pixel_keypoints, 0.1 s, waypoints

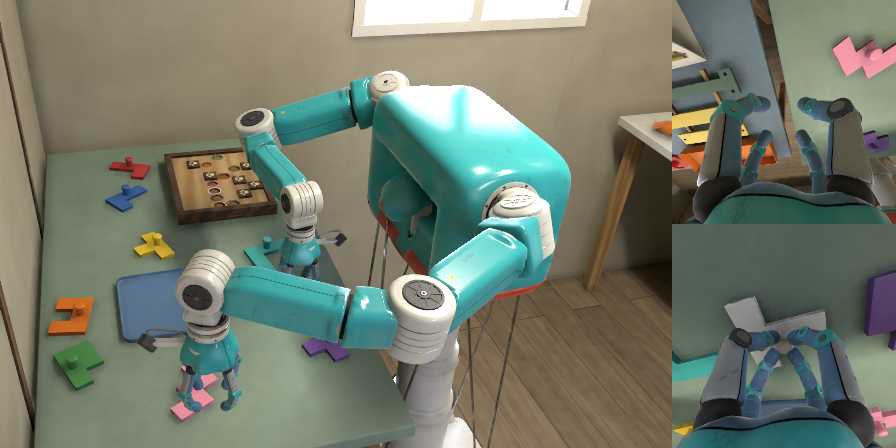R -80 130 1528, -5 84 55, -50 45 -74, 16, tips 0 -15 121, 14 0 121, 0 14 121, -15 0 121. L -189 258 1070, -6 84 54, -78 -38 50, 45, tips 0 29 123, 29 0 123, 0 -29 123, -29 0 123. Base. Camera 993, 6 -83 -55

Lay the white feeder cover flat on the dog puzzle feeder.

R464519500465583496460591504t500514493i481500489m500482489r520500489 L373662500362736499389766501t500499500i499500500m500500500r500500500 B500500500
